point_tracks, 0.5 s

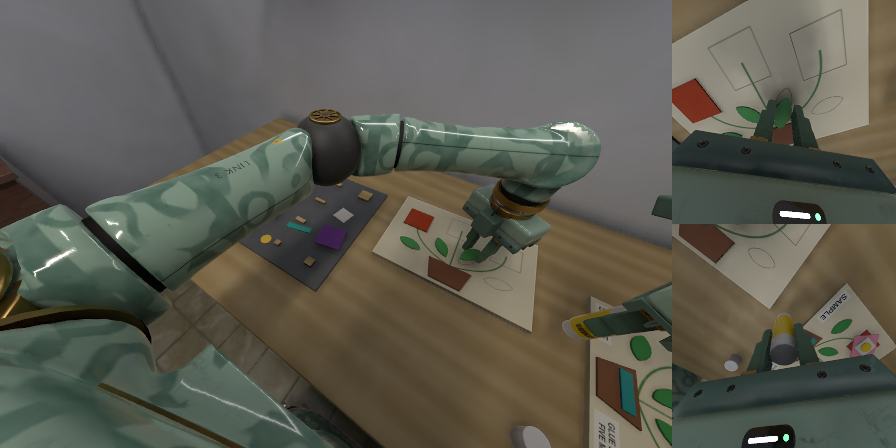R 354 125 292, 2 55 84, 95 -28 16, 29. L 276 52 449, 0 66 75, 38 69 -61, 23. Base. Head 32 49. Camera 413, 0 -66 -75
0: (752.5, 293.6, 0.191)
1: (596.0, 326.9, 0.288)
2: (624.8, 313.8, 0.296)
10: (509.5, 205.6, 0.360)
11: (483.2, 258.0, 0.436)
12: (466.6, 241.4, 0.463)
base: (0.000, 0.000, 0.000)
head: (0.551, 0.850)

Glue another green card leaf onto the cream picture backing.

0: (752.5, 293.5, 0.191)
1: (598.9, 325.4, 0.289)
2: (621.8, 315.1, 0.295)
10: (509.0, 207.7, 0.365)
11: (482.9, 258.2, 0.443)
12: (467.6, 242.5, 0.468)
